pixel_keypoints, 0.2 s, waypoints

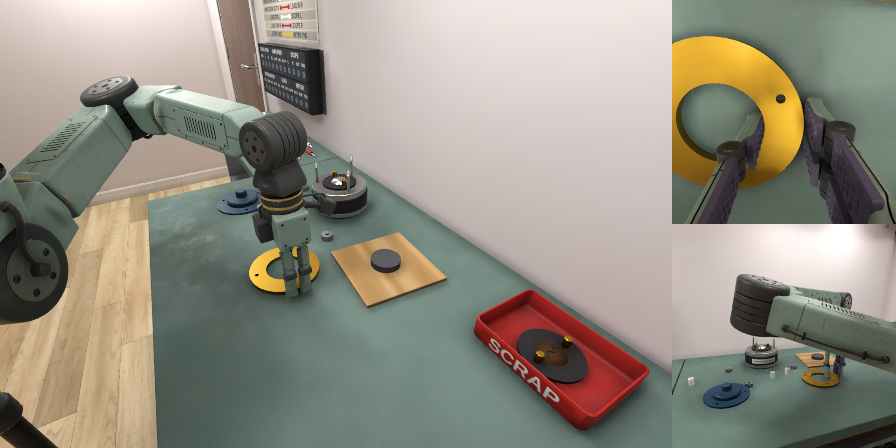R -74 95 569, 4 84 54, 46 46 -76, 31. Base. Camera 403, -4 -84 -54

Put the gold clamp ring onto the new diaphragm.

R445429432450519434458538446 B500500501
